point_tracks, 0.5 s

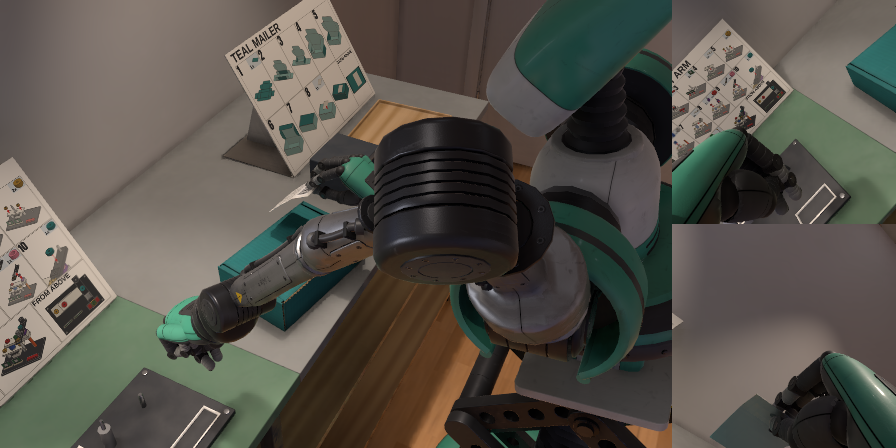R -35 -67 1186, -77 4 63, -39 -82 -42, 0, tips 15 40 125, 21 52 126, 4 52 125, -12 48 121, -27 49 109. L -167 178 908, 2 76 65, 75 42 -52, 0, tips 15 -67 113, 23 -43 122, 5 -37 118, -10 -44 56, -22 -42 51. Base. Camera 1635, -1 -77 -64
0: (370.3, 179.3, 1.110)
1: (317.3, 189.6, 1.190)
2: (312.7, 180.0, 1.182)
3: (0.015, 0.040, 0.125)
4: (0.021, 0.052, 0.126)
5: (0.004, 0.052, 0.125)
6: (-0.012, 0.048, 0.121)
7: (-0.027, 0.049, 0.109)
10: (196.1, 293.8, 0.831)
11: (214.9, 359.9, 0.903)
12: (205.2, 352.2, 0.914)
13: (0.015, -0.067, 0.113)
14: (0.023, -0.043, 0.122)
15: (0.005, -0.037, 0.118)
16: (-0.010, -0.044, 0.056)
17: (-0.022, -0.042, 0.051)
base: (0.000, 0.000, 0.000)

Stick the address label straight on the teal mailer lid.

0: (370.1, 179.2, 1.111)
1: (317.2, 189.5, 1.192)
2: (312.6, 179.9, 1.183)
3: (0.015, 0.046, 0.123)
4: (0.021, 0.048, 0.124)
5: (0.004, 0.049, 0.124)
6: (-0.013, 0.048, 0.122)
10: (196.0, 293.2, 0.832)
11: (214.9, 359.4, 0.904)
12: (205.1, 351.7, 0.915)
13: (0.019, -0.075, 0.107)
14: (0.019, -0.032, 0.116)
15: (0.005, -0.034, 0.116)
16: (-0.010, -0.043, 0.056)
17: (-0.022, -0.042, 0.052)
base: (-0.003, 0.059, 0.000)
